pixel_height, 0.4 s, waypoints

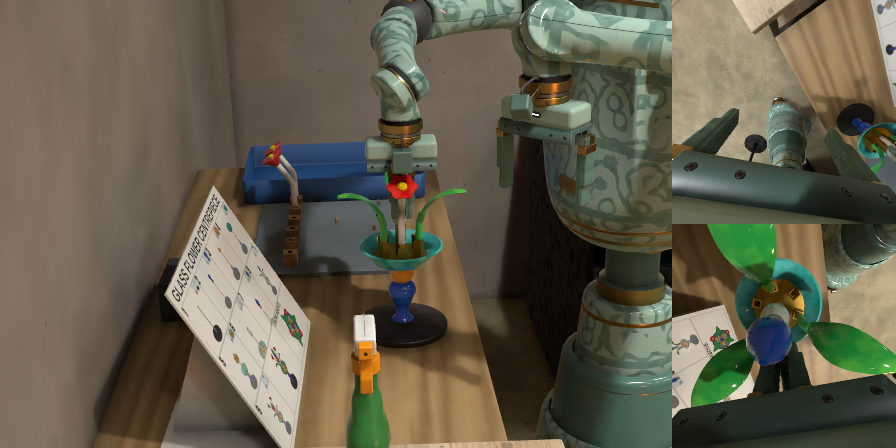R 81 612 1593, -1 100 0, 100 1 -1, 11. L 258 486 1330, 1 100 0, -71 0 70, 110. Base. Camera 847, -2 37 93, 100 4 0

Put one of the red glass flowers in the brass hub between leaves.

R400210233500500500511 L542186361 B500500500
